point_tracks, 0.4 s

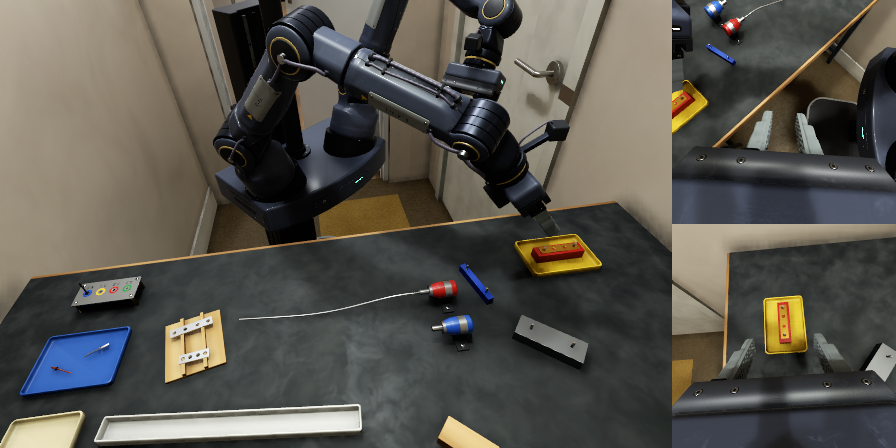R 356 -19 665, 67 52 53, 10 64 -76, 75. L 247 -202 791, -33 91 25, -73 -41 55, 30. Base. Camera 578, -8 -75 -66
0: (507.7, 171.9, 0.602)
1: (524.0, 196.4, 0.701)
2: (551.6, 229.8, 0.629)
10: (476.8, 68.8, 0.761)
11: (442.3, 123.6, 0.804)
12: (463.6, 130.0, 0.777)
base: (0.000, 0.000, 0.000)

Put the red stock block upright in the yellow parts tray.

0: (507.4, 170.5, 0.600)
1: (523.6, 195.2, 0.699)
2: (551.3, 228.7, 0.627)
10: (476.9, 68.8, 0.761)
11: (442.3, 123.6, 0.804)
12: (463.7, 130.0, 0.777)
